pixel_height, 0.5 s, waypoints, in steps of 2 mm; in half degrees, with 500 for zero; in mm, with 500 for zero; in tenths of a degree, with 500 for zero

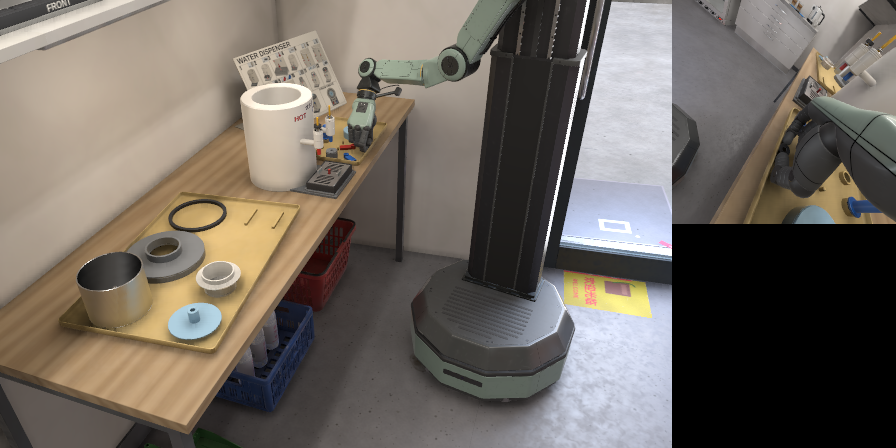R 67 877 1781, -2 100 -3, -35 -4 -94, 7, tips 23 36 128, 24 73 131, 8 53 81, -13 49 72. Base. Camera 1683, -2 55 83, 100 4 0

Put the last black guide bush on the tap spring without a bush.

R363130438500528500493t500503499i501495498m500501497r500502497 B500500500
